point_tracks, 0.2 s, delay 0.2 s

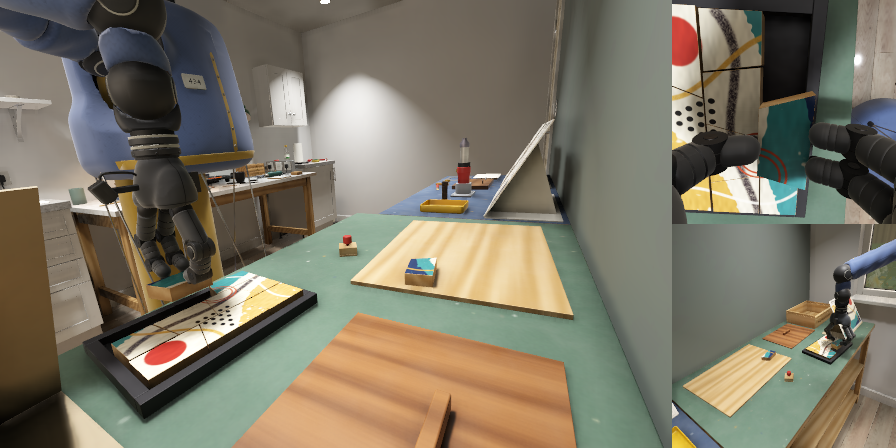R -231 80 465, 8 97 24, -79 -9 61, 37, tips 0 -30 159, 15 29 160, -15 29 160. Camera 242, -7 -97 -25
0: (165.8, 197.4, 0.436)
1: (192.0, 279.4, 0.448)
2: (173.9, 272.1, 0.482)
3: (0.000, -0.030, 0.159)
4: (0.015, 0.029, 0.160)
5: (-0.015, 0.029, 0.160)

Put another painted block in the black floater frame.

0: (164.5, 200.4, 0.435)
1: (187.6, 281.3, 0.452)
2: (174.0, 275.7, 0.477)
3: (0.000, -0.024, 0.156)
4: (0.015, 0.024, 0.158)
5: (-0.015, 0.024, 0.158)
